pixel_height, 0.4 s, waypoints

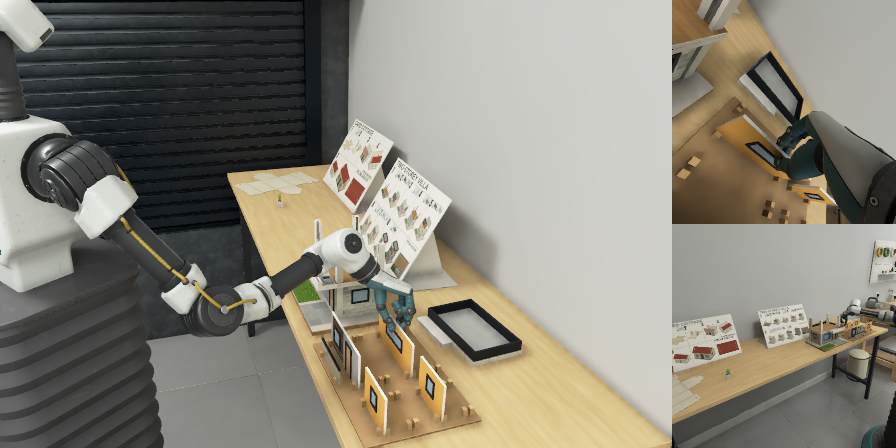R 137 700 1100, 12 95 -29, 95 -3 31, 2, tips 15 37 124, 24 54 126, 6 55 125, -10 40 66, -21 39 60. Base. Camera 788, 0 38 92, 100 0 0

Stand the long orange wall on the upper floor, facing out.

R396319101500500500498t502518494i498494496m499492496r500500495l501500497 B500500500
